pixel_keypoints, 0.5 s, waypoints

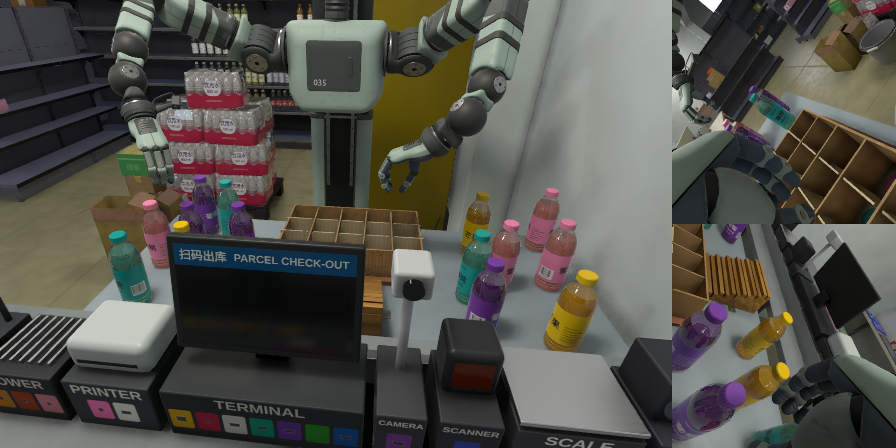R -357 -102 790, 0 87 50, 55 41 -73, 35, tips 13 16 104, 18 62 105, 3 64 105, -10 64 102. L 131 -82 826, -14 84 52, 95 26 -16, 15, tips 13 -26 104, 18 -54 105, 3 -53 105, -10 -54 102. Base. Camera 468, 0 -87 -49

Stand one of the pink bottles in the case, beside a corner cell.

R297357510307435508317448510t500500500i500501500m500500500r500500500 L603361425602449436576446423t500510500i500490500m500490500r500490500 B500500500
